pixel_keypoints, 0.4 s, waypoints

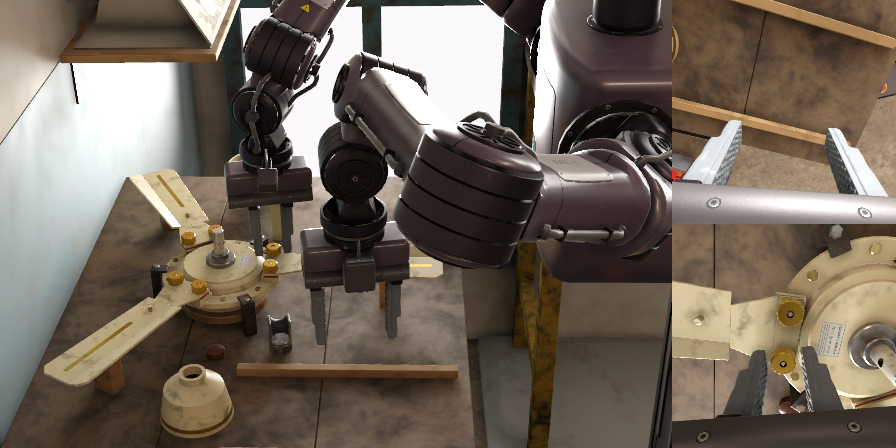R -86 27 1510, 3 86 50, -99 10 -12, 28. L 22 115 1225, 3 86 51, 99 -9 9, 67. Base. Camera 861, -3 -86 -50

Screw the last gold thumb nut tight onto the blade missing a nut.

R431410500445522503427533497 L517516500 B500500500
